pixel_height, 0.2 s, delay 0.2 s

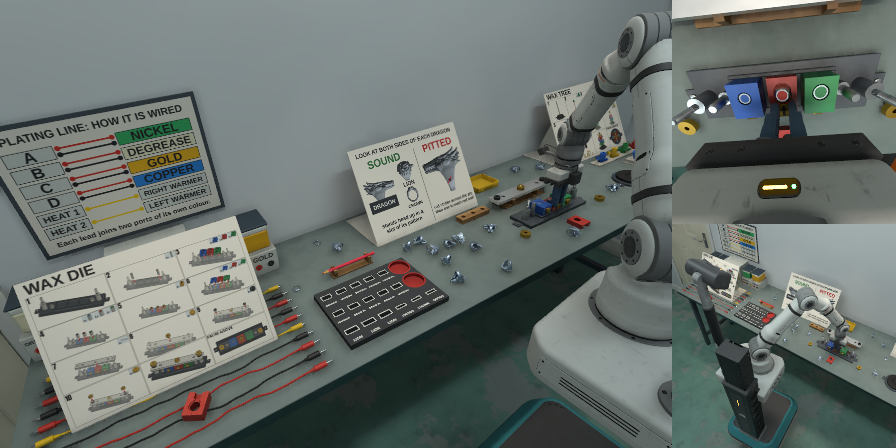R 656 625 1047, 0 100 0, 88 -1 48, 13. Base. Camera 670, -5 53 85, 100 9 0

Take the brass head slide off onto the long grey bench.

R557194067500500500495 B500500500
